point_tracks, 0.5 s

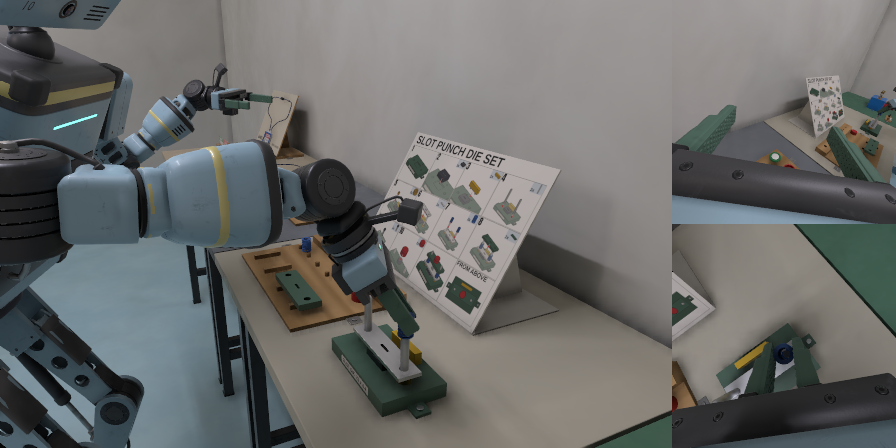R 93 125 659, 55 79 27, -2 34 -94, 21. L -225 -348 1433, 91 19 -37, -41 35 -84, 110. Camera 1260, -2 -94 -34
0: (356.5, 247.0, 0.627)
1: (404.1, 310.0, 0.678)
2: (407.7, 325.9, 0.640)
10: (221.7, 97.3, 1.478)
11: (243.6, 104.7, 1.379)
12: (268.3, 98.1, 1.488)

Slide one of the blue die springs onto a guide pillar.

0: (356.8, 280.5, 0.642)
1: (404.1, 343.9, 0.684)
2: (405.9, 352.4, 0.665)
